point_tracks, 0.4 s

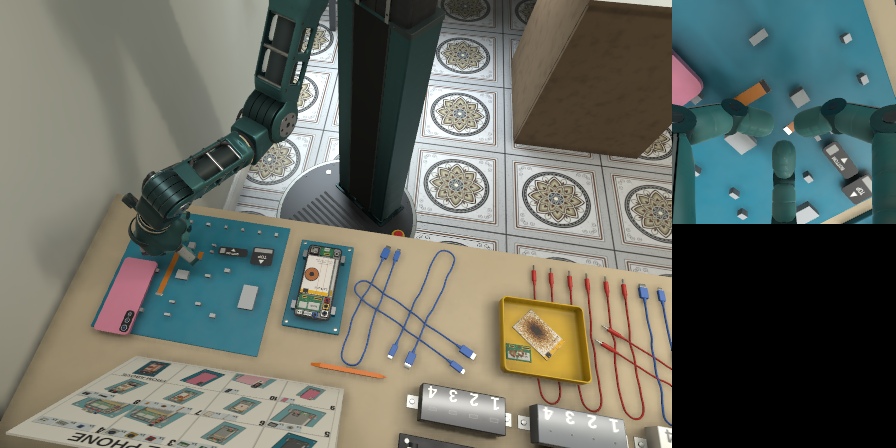R -333 51 917, 6 35 94, 95 -30 5, 19, tips 0 -17 137, 15 9 136, -16 9 136. Base. Camera 860, -1 -48 -88
0: (157.0, 227.9, 0.805)
1: (173.4, 249.1, 0.916)
2: (190.6, 243.8, 0.918)
3: (0.000, -0.017, 0.137)
4: (0.015, 0.009, 0.136)
5: (-0.016, 0.009, 0.136)
base: (0.000, 0.000, 0.000)

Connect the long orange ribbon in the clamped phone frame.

0: (147.9, 228.9, 0.819)
1: (164.9, 249.7, 0.930)
2: (181.9, 244.9, 0.932)
3: (0.000, -0.018, 0.137)
